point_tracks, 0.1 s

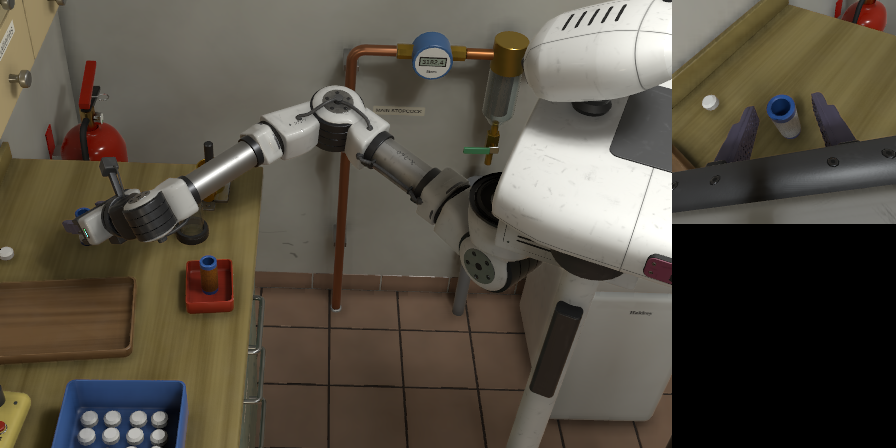R -432 -13 1580, -65 0 76, 67 -49 56, 58. Base. Camera 1142, 4 -73 -68
0: (117.5, 215.3, 1.488)
1: (66.2, 226.6, 1.558)
2: (103.4, 204.8, 1.602)
base: (0.000, 0.000, 0.000)

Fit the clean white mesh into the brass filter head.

0: (114.9, 218.0, 1.501)
1: (64.1, 229.0, 1.571)
2: (101.0, 207.4, 1.615)
